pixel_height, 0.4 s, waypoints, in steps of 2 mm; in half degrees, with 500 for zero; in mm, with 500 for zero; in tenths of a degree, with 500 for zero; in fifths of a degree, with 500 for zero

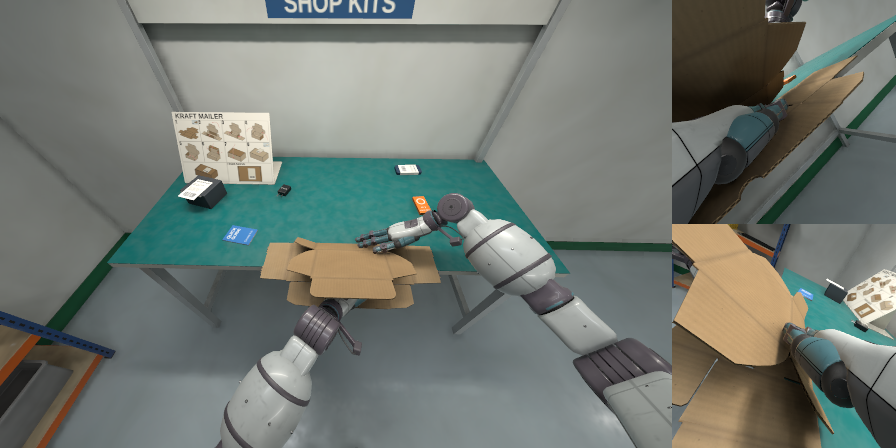R 200 651 441, -11 99 -10, -97 -9 21, 33, tips 68 130 90, 37 178 119, 6 190 126. L 70 713 324, 21 93 32, -42 38 -82, 36, tips 72 -128 92, 38 -178 119, 6 -191 124. Base. Head 0 48. Camera 1453, 0 74 67, 100 0 0

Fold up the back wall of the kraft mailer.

R391247403504494503508t514491505i503498502m500500500 L355297364493500503484t500500500i499510509m501522520 E500499
